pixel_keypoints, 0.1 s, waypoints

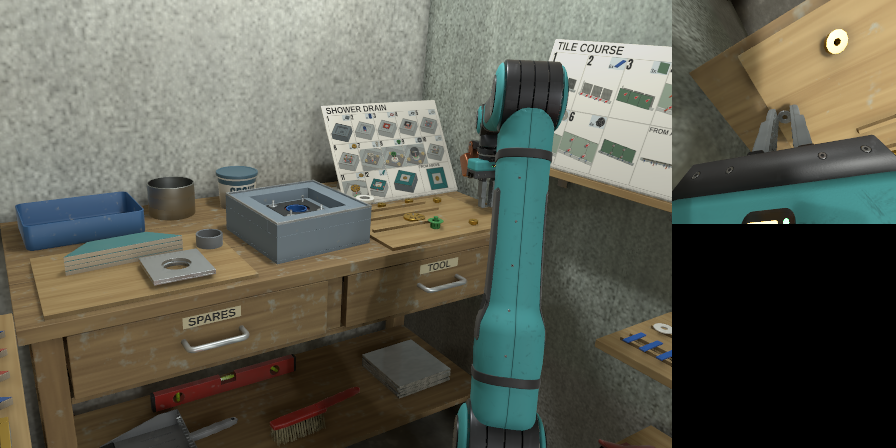R 411 -58 1612, -2 96 28, -95 7 -30, 18. Camera 517, 3 -94 -34

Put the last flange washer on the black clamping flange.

R644375482645441483635442484
